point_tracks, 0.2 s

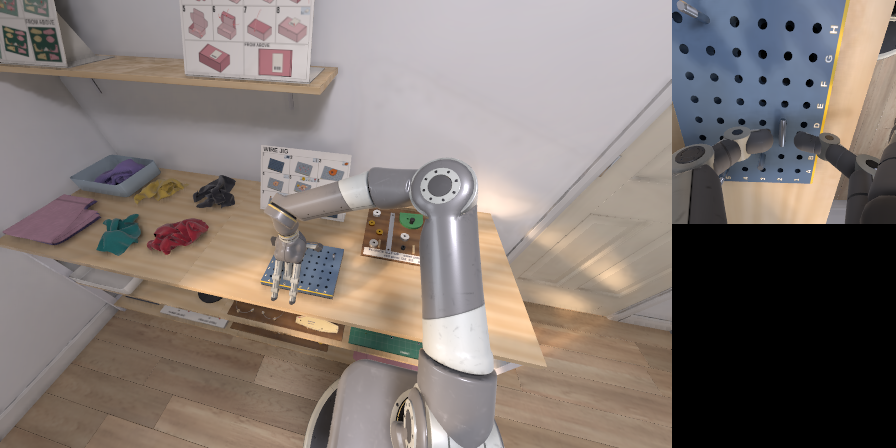R -143 159 808, 0 70 71, -20 70 -69, 22, tips 0 -24 158, 30 125 157, 0 21 160, -30 125 157. Base. Camera 757, 0 -69 -72
0: (290.9, 246.3, 0.722)
1: (297.3, 262.3, 0.822)
2: (293.5, 272.1, 0.793)
3: (0.000, -0.024, 0.158)
4: (0.030, 0.125, 0.157)
5: (0.000, 0.021, 0.160)
6: (-0.030, 0.125, 0.157)
base: (0.000, 0.000, 0.000)

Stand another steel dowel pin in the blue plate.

0: (291.1, 247.1, 0.725)
1: (297.4, 262.9, 0.825)
2: (293.6, 272.7, 0.797)
5: (0.000, 0.022, 0.160)
6: (-0.030, 0.126, 0.156)
